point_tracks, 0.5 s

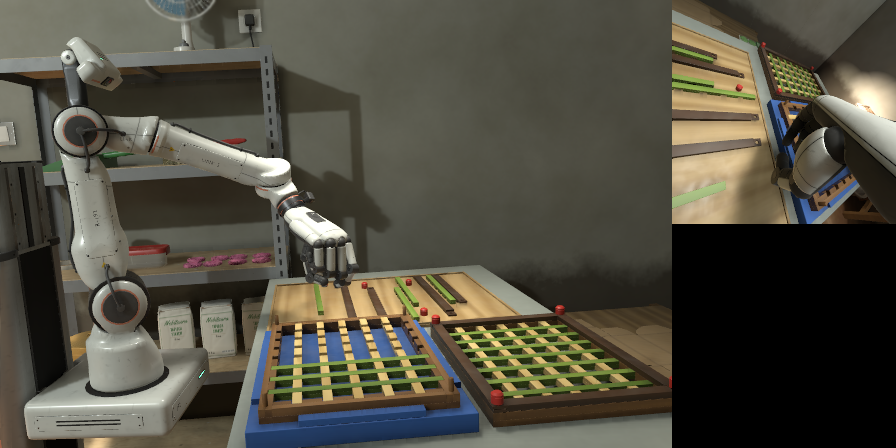R -14 147 1213, 6 99 10, 81 1 -59, 5, tips 24 48 154, 25 86 157, 9 62 105, -14 57 94, -30 56 84. Base. Camera 1171, -6 -99 -14
0: (326.0, 235.2, 1.201)
1: (324.6, 287.2, 1.220)
2: (333.5, 288.1, 1.205)
3: (0.024, 0.048, 0.154)
4: (0.025, 0.086, 0.157)
5: (0.009, 0.062, 0.105)
6: (-0.014, 0.057, 0.094)
7: (-0.030, 0.056, 0.084)
base: (0.000, 0.000, 0.000)

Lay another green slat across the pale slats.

0: (318.7, 229.3, 1.321)
1: (317.0, 276.7, 1.339)
2: (326.4, 276.8, 1.332)
5: (0.009, 0.062, 0.106)
6: (-0.014, 0.057, 0.093)
